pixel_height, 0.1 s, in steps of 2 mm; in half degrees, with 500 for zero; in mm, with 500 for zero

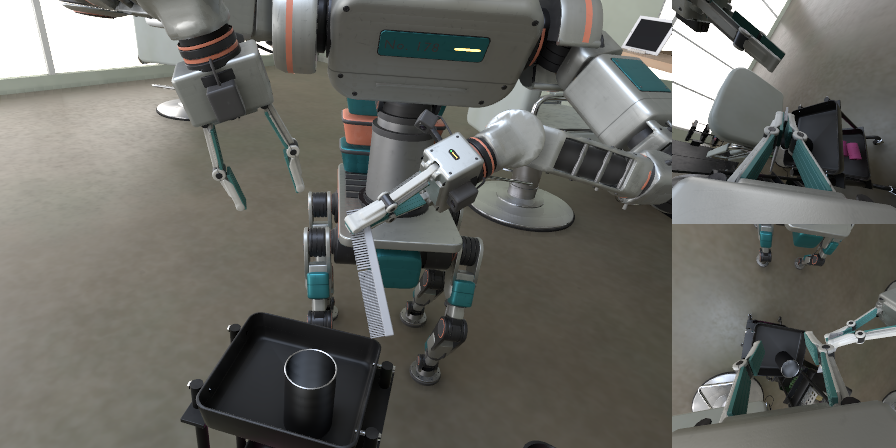R -75 269 567, 30 94 17, 93 -33 15, 70. L 53 310 554, -84 39 -37, 13 81 57, 3. Camera 1119, 3 49 87, 100 -7 0

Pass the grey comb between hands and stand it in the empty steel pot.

R226177427501500501500 L350223410521496509497
